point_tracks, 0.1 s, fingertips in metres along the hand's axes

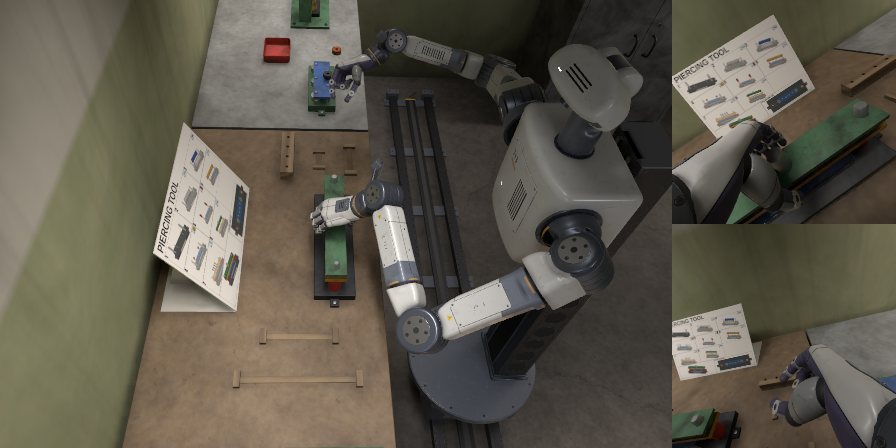R 14 -377 1552, -28 96 5, -94 -28 17, 14, tips 15 26 125, 15 67 126, 6 43 74, -10 40 66, -21 39 60. L -3 -6 1406, -6 44 90, 99 13 1, 68, tips 15 -5 124, 21 -90 126, 4 -86 125, -13 -84 122, -28 -88 109. Base. Camera 1219, 4 -61 -79
0: (350.9, 55.3, 1.545)
1: (345.1, 96.5, 1.549)
2: (334.1, 93.7, 1.555)
3 thumb: (0.015, 0.026, 0.125)
4 index: (0.015, 0.067, 0.126)
5 middle: (0.006, 0.043, 0.074)
6 ring: (-0.010, 0.040, 0.066)
7 little: (-0.021, 0.039, 0.060)
10: (336.8, 199.1, 1.298)
11: (350.3, 222.7, 1.406)
12: (317.5, 218.5, 1.406)
13 thumb: (0.015, -0.005, 0.124)
14 index: (0.021, -0.090, 0.126)
15 middle: (0.004, -0.086, 0.125)
16 ring: (-0.013, -0.084, 0.122)
17 little: (-0.028, -0.088, 0.109)
base: (0.000, 0.000, 0.000)

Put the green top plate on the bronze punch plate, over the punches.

0: (350.6, 55.3, 1.545)
1: (344.8, 96.5, 1.549)
2: (333.9, 93.8, 1.555)
3 thumb: (0.015, 0.026, 0.124)
5 middle: (0.006, 0.044, 0.074)
10: (336.7, 199.5, 1.300)
11: (351.1, 223.2, 1.407)
12: (316.8, 218.9, 1.407)
13 thumb: (0.015, -0.004, 0.124)
14 index: (0.021, -0.089, 0.126)
15 middle: (0.004, -0.090, 0.125)
16 ring: (-0.013, -0.090, 0.121)
17 little: (-0.028, -0.091, 0.108)
